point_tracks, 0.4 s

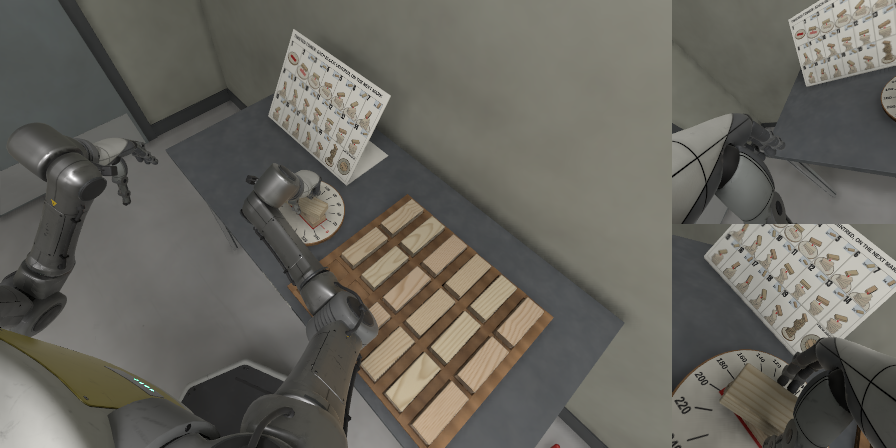R -91 -69 983, -1 51 86, 50 -74 45, 59, tips 12 13 134, 25 88 136, 7 88 136, -11 45 63. L -463 -105 805, 0 52 85, -11 85 -52, 104, tips 9 10 133, 25 -112 135, 6 -113 135, -11 -113 131. Base. Camera 1587, 1 -52 -86
0: (300.1, 172.4, 0.880)
1: (295.8, 209.0, 0.965)
2: (310.9, 189.5, 1.000)
3: (0.012, 0.013, 0.134)
4: (0.025, 0.088, 0.136)
5: (0.007, 0.088, 0.136)
6: (-0.011, 0.045, 0.063)
10: (110.7, 141.5, 0.703)
11: (127.7, 199.6, 0.773)
12: (149.4, 158.8, 0.837)
13: (0.009, 0.010, 0.133)
14: (0.025, -0.112, 0.135)
15: (0.006, -0.113, 0.135)
16: (-0.011, -0.113, 0.131)
base: (0.000, 0.000, 0.000)

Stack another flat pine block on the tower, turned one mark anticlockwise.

0: (299.6, 168.3, 0.866)
1: (295.0, 206.3, 0.951)
2: (310.9, 185.7, 0.988)
3: (0.012, 0.011, 0.134)
4: (0.025, 0.090, 0.136)
5: (0.007, 0.090, 0.136)
6: (-0.011, 0.044, 0.071)
10: (110.7, 141.5, 0.703)
11: (127.7, 199.6, 0.773)
12: (149.4, 158.7, 0.838)
